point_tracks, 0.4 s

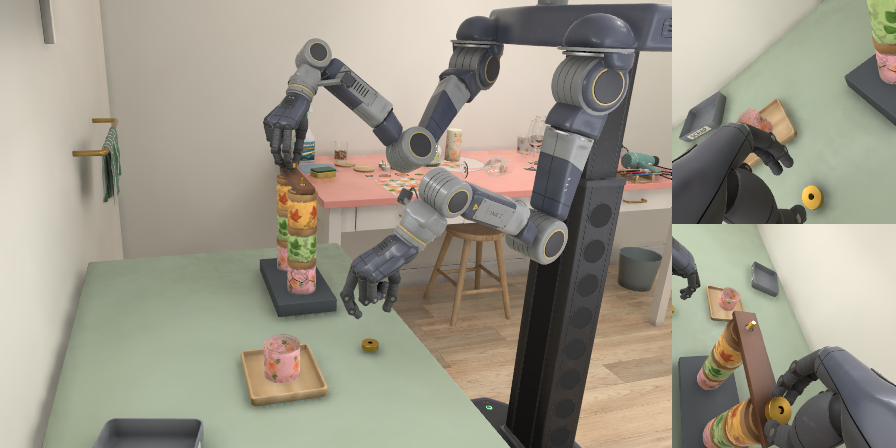R -96 -134 1229, -4 94 32, -46 27 -85, 22, tips 16 28 124, 24 64 125, 6 65 125, -10 41 57, -21 41 51. L 62 145 1011, -2 93 36, 96 -8 25, 40, tips 15 -19 124, 24 -74 126, 6 -74 125, -10 -41 66, -21 -39 59. Base. Camera 1344, 3 -95 -32
0: (290.4, 102.8, 1.190)
1: (294.7, 158.2, 1.247)
2: (284.5, 161.7, 1.212)
3: (0.016, 0.028, 0.124)
4: (0.024, 0.064, 0.125)
5: (0.006, 0.065, 0.125)
6: (-0.010, 0.041, 0.057)
7: (-0.021, 0.041, 0.051)
10: (373.6, 242.6, 0.968)
11: (386.9, 303.8, 1.018)
12: (354.2, 307.8, 1.003)
13: (0.015, -0.019, 0.124)
14: (0.024, -0.074, 0.126)
15: (0.006, -0.074, 0.125)
16: (-0.010, -0.041, 0.066)
17: (-0.021, -0.039, 0.059)
base: (0.000, 0.000, 0.000)

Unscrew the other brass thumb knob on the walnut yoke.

0: (289.5, 102.6, 1.191)
1: (289.2, 158.4, 1.242)
2: (289.4, 161.2, 1.217)
3: (0.015, 0.040, 0.121)
4: (0.023, 0.058, 0.124)
5: (0.006, 0.060, 0.123)
6: (-0.011, 0.042, 0.056)
10: (373.1, 242.8, 0.968)
11: (386.5, 304.1, 1.019)
12: (353.8, 308.0, 1.003)
16: (-0.010, -0.041, 0.065)
17: (-0.022, -0.040, 0.059)
